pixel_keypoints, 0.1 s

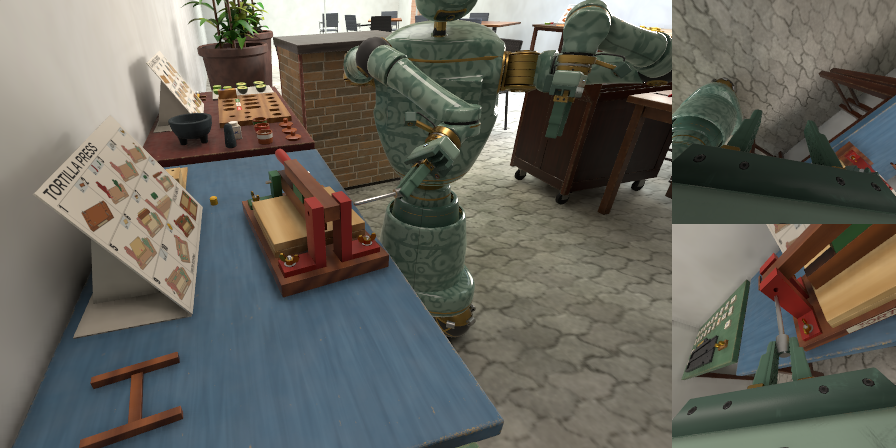R 133 -65 762, -63 74 -24, -33 3 94, 17. L 480 -203 845, -9 93 37, -61 24 -76, 60. Base. Camera 483, -3 -86 -51

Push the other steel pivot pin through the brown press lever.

R600389498567450509562452488 L734273500 B500500500
